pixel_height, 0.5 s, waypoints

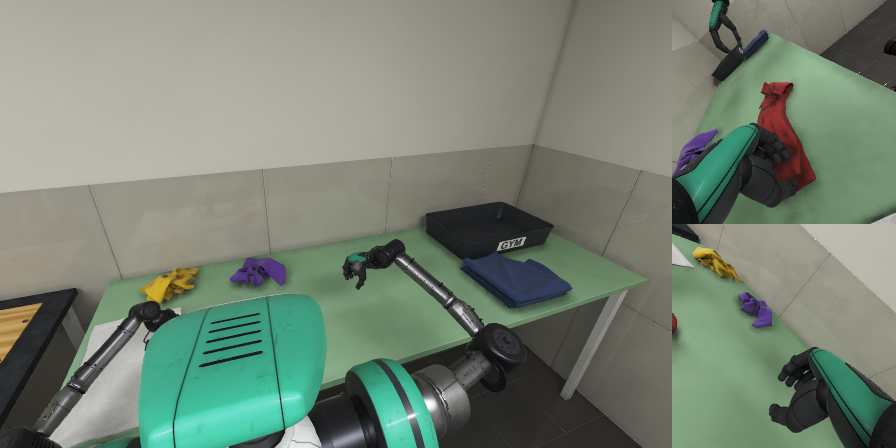R 62 623 832, -10 99 14, -57 -17 81, 34, tips 15 22 125, 21 72 125, 4 71 125, -13 72 122, -28 74 109. L -380 756 648, 2 100 2, -92 3 -39, 28, tips 15 -25 124, 21 -67 125, 4 -68 125, -13 -69 122, -28 -71 109. Base. Camera 774, 0 45 89, 100 -1 0

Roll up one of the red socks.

R352280151500500500501t500500500i499499501m500500500r500500500l500500500 L204355013500500500491t500495500i500505500m500504500r500505500l500505500 B500500500
